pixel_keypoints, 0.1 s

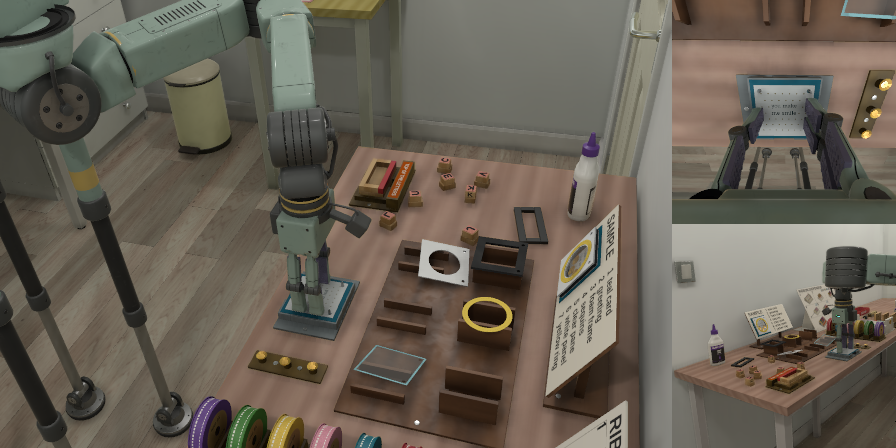R -30 90 982, 7 79 61, -31 59 -74, 52. Base. Camera 1391, -7 -79 -61

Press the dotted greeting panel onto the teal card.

R471493500487568500470618500
